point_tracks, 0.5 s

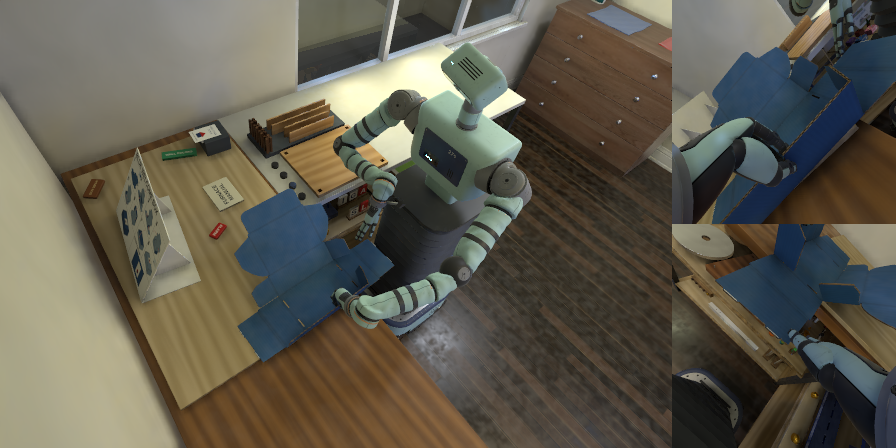R 152 12 1560, 25 47 84, -76 64 -13, 23, tips 47 87 63, 22 120 82, 4 127 89. L 15 259 1294, -15 53 83, 59 72 -36, 0, tips 12 -34 103, 18 -44 103, 2 -43 104. Base. Camera 2050, 9 -61 -79
0: (368.6, 210.5, 1.459)
1: (378.4, 222.4, 1.563)
2: (370.0, 229.6, 1.557)
3: (0.047, 0.087, 0.063)
4: (0.022, 0.120, 0.082)
5: (0.004, 0.127, 0.089)
10: (346.1, 288.9, 1.194)
11: (341.6, 306.2, 1.291)
12: (337.9, 301.2, 1.298)
13: (0.012, -0.034, 0.103)
14: (0.018, -0.044, 0.103)
15: (0.002, -0.043, 0.104)
base: (0.000, 0.000, 0.000)

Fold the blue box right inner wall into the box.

0: (370.7, 214.5, 1.458)
1: (380.3, 226.0, 1.562)
2: (371.9, 233.3, 1.556)
3: (0.047, 0.088, 0.063)
4: (0.023, 0.121, 0.081)
5: (0.004, 0.129, 0.085)
10: (343.9, 286.5, 1.202)
11: (339.7, 303.9, 1.298)
12: (336.0, 299.0, 1.305)
13: (0.014, -0.065, 0.084)
14: (0.016, -0.026, 0.092)
15: (0.005, -0.031, 0.096)
